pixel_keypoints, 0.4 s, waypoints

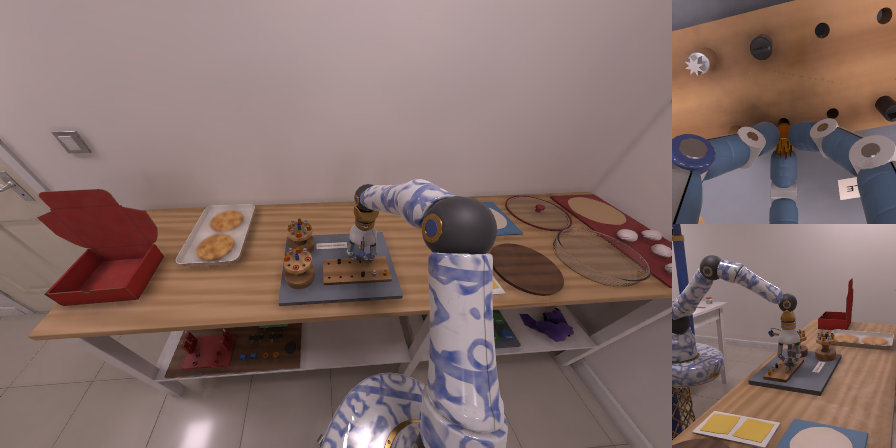R 87 112 807, 0 74 67, -78 -42 46, 8, tips 0 -12 146, 11 6 146, -10 6 146. Base. Camera 685, 0 -75 -66

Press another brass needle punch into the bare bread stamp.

R511499443511542450508536448t500508497i491495495m509495495 B500500500
